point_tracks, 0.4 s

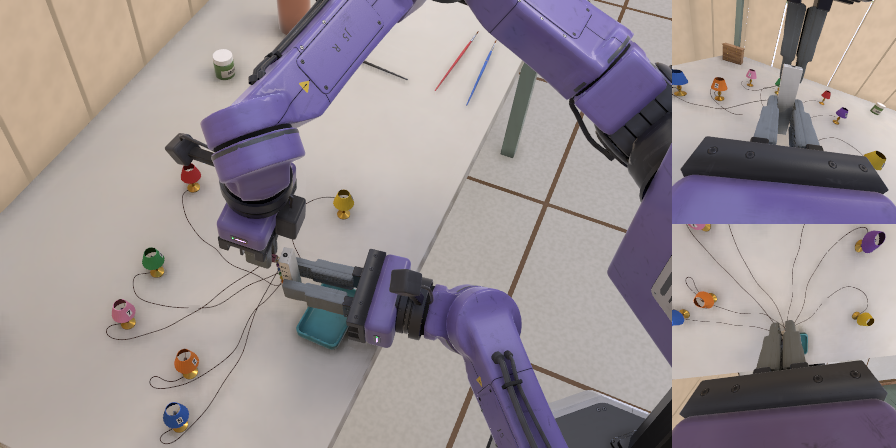R -84 30 817, -5 50 86, 32 -81 49, 7. L -44 63 842, -95 -21 21, 29 -82 49, 19. Camera 774, -1 -61 -79
0: (256.3, 192.2, 0.713)
1: (256.1, 259.7, 0.810)
2: (265.0, 240.0, 0.823)
10: (398.1, 302.4, 0.816)
11: (302.6, 263.6, 0.851)
12: (291.8, 292.5, 0.832)

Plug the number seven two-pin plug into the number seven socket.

0: (263.0, 193.3, 0.711)
1: (263.1, 258.3, 0.810)
2: (269.7, 243.5, 0.820)
10: (398.2, 302.5, 0.817)
11: (300.1, 270.5, 0.847)
12: (294.6, 285.3, 0.837)
